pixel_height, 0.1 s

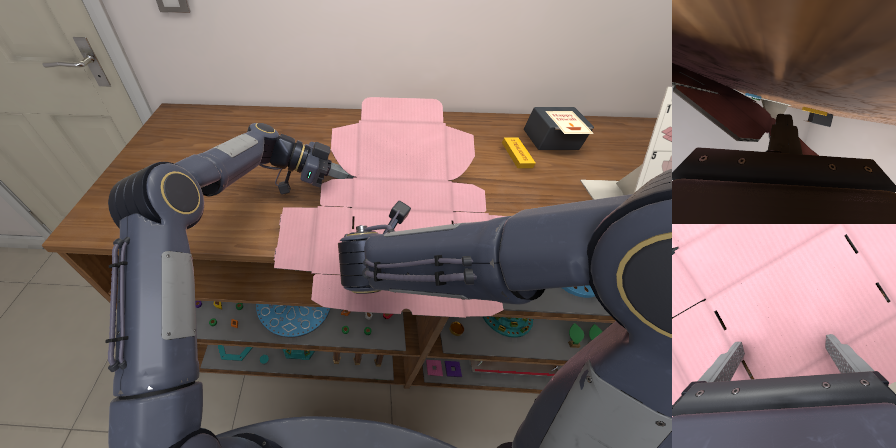R 91 528 392, 24 76 61, 88 11 -47, 109. L 42 495 595, 93 37 -7, 1 15 99, 0. Base. Camera 547, 0 74 67, 100 0 0

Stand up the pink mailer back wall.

R379257009495501493501 L353178051501502500501
